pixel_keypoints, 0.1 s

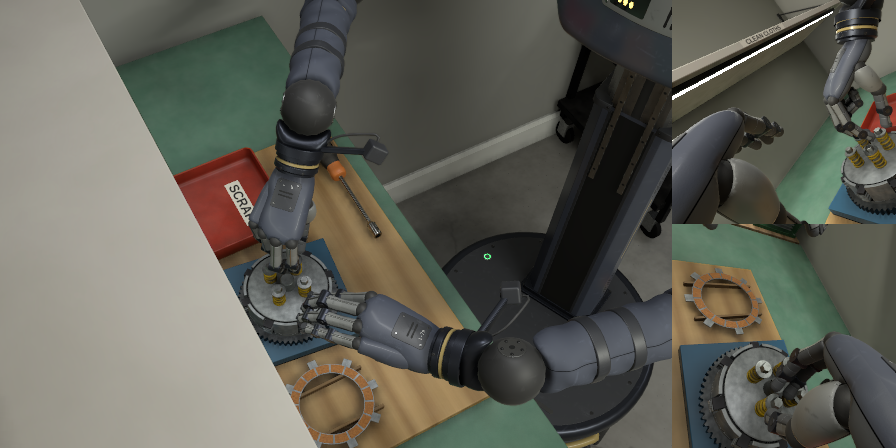R -58 44 1188, 1 57 82, -36 77 -53, 16, tips 16 31 124, 23 62 125, 6 63 125, -10 40 62, -21 39 57. L 15 130 1043, -56 23 80, 71 62 32, 96, tips 15 12 123, 21 -106 124, 4 -106 125, -13 -107 122, -28 -104 102. Base. Camera 1117, 0 -57 -82

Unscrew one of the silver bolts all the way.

R453472500468533498447556502t500500500i500500500m501500500r500500501l500500502 L571633500 B500500500
